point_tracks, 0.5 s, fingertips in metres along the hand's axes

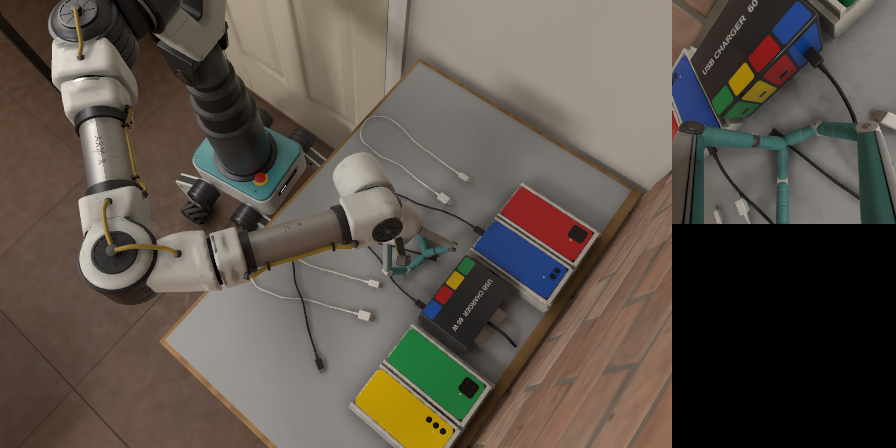R 184 70 1004, 49 45 74, -81 -9 59, 0, tips 0 -3 164, 8 2 166, -8 2 166. Camera 955, -6 -36 -93
0: (404.8, 232.0, 0.915)
1: (433.5, 259.5, 0.998)
2: (424.0, 258.2, 1.010)
3 thumb: (0.000, -0.003, 0.164)
4 index: (0.008, 0.002, 0.166)
5 middle: (-0.008, 0.002, 0.166)

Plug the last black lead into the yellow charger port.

0: (405.6, 230.6, 0.907)
1: (434.6, 258.5, 0.990)
2: (425.2, 257.2, 1.002)
3 thumb: (0.000, 0.001, 0.162)
4 index: (-0.002, -0.002, 0.161)
5 middle: (0.003, -0.002, 0.161)
